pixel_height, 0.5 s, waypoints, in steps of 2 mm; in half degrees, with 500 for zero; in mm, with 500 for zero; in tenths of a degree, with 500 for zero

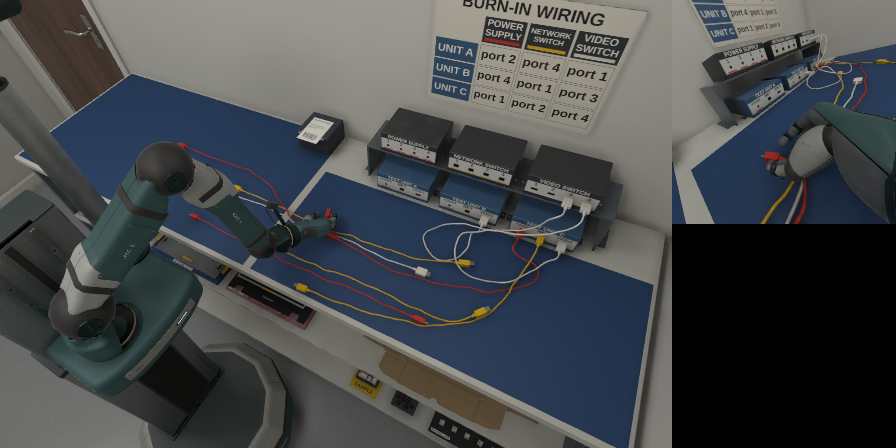R -125 933 769, 17 52 84, 98 0 -20, 16, tips 15 25 125, 15 69 125, 6 44 74. Base. Camera 1819, -8 78 62, 100 10 0

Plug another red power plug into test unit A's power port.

R326214435500499500501t500500500i500500500m500500499 B500500500
